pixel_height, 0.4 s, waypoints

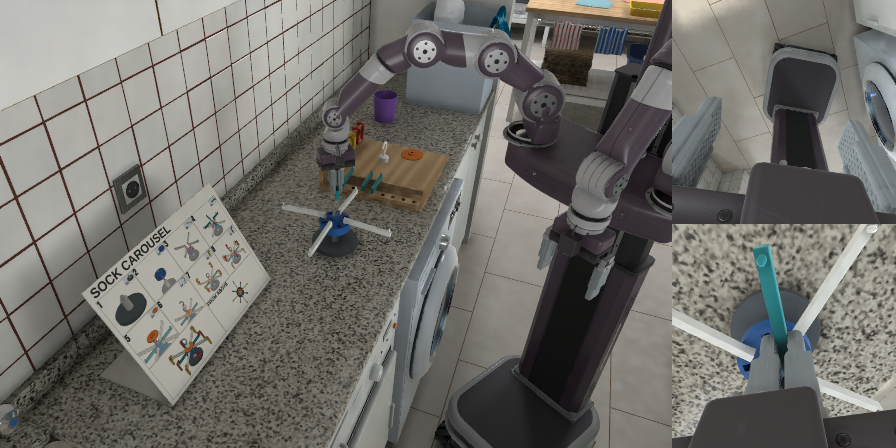R 3 818 1278, 1 100 0, 95 -1 30, 8. L 443 691 770, 0 100 0, -60 0 80, 94. Base. Camera 971, 0 59 80, 100 0 0

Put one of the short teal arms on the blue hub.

R328199124499491501492 L567275280500500500500 B500500500
